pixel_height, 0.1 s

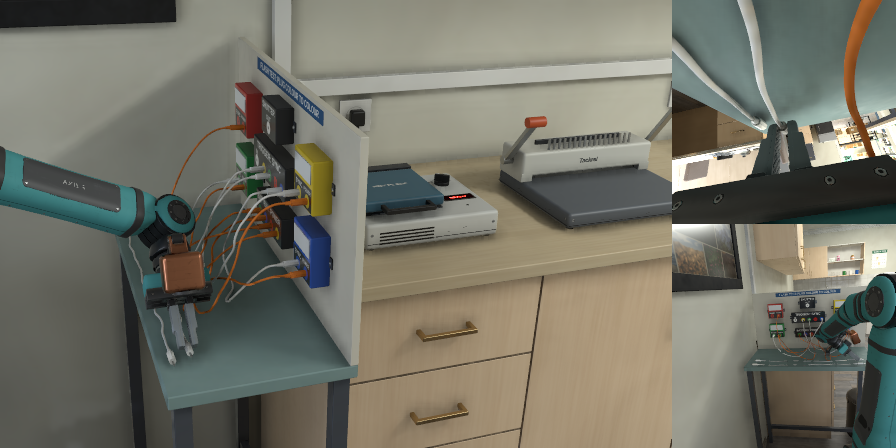R -227 770 1260, 26 64 -72, 94 0 34, 11. Base. Camera 797, 1 40 92, 100 -3 0

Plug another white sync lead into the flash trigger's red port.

R179311078500494500490 B500500500
